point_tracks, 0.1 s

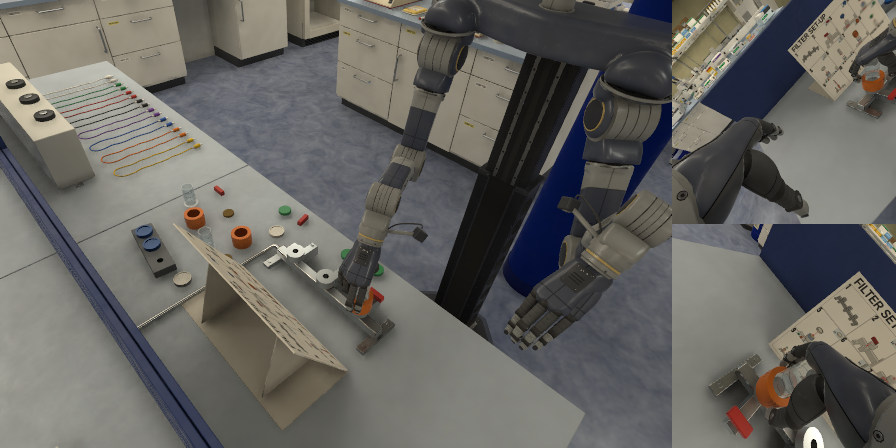R 60 170 973, -5 72 69, -42 61 -67, 63, tips 15 8 124, 23 86 126, 7 85 125, -10 40 66, -21 39 59. L 355 168 727, -4 73 68, 88 -30 38, 96, tips 15 12 123, 21 -106 124, 4 -106 125, -13 -107 122, -28 -104 102. Base. Camera 895, 4 -73 -68
0: (365.5, 261.2, 0.891)
1: (366.8, 282.3, 1.001)
2: (353.5, 307.6, 0.946)
3: (0.015, 0.008, 0.124)
4: (0.023, 0.086, 0.126)
5: (0.007, 0.085, 0.125)
6: (-0.010, 0.040, 0.066)
7: (-0.021, 0.039, 0.059)
10: (563.9, 274.1, 0.645)
11: (557.1, 305.4, 0.749)
12: (511.7, 330.8, 0.705)
13: (0.015, 0.012, 0.123)
14: (0.021, -0.106, 0.124)
15: (0.004, -0.106, 0.125)
16: (-0.013, -0.107, 0.122)
17: (-0.028, -0.104, 0.102)
base: (0.000, 0.000, 0.000)

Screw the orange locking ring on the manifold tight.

0: (364.8, 261.3, 0.891)
1: (359.8, 281.1, 1.004)
2: (360.4, 309.4, 0.943)
3: (0.015, 0.007, 0.124)
5: (0.007, 0.084, 0.125)
7: (-0.021, 0.040, 0.059)
10: (563.7, 274.2, 0.645)
11: (557.0, 305.4, 0.749)
12: (511.6, 330.9, 0.705)
